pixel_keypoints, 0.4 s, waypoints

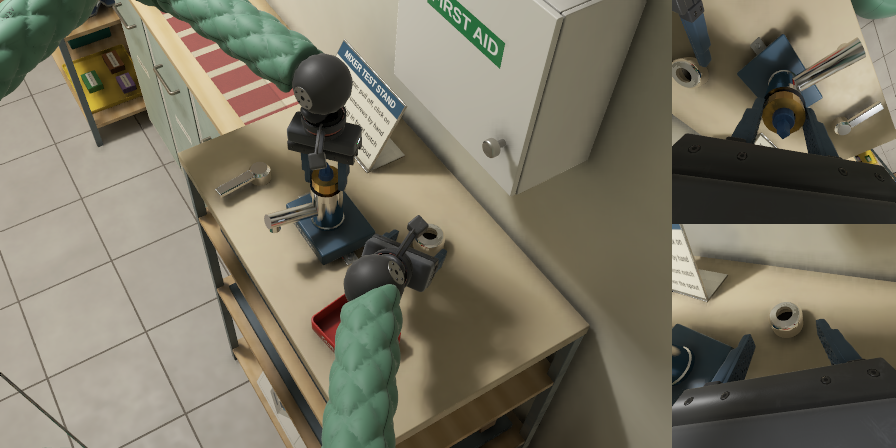R 138 38 1269, 40 -24 89, 88 37 -30, 79. L -17 -78 1260, 1 61 79, -94 -25 21, 48. Base. Camera 1090, -1 -61 -79

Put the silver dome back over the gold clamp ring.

R556562500 L487354500475421501504440498 B500500500
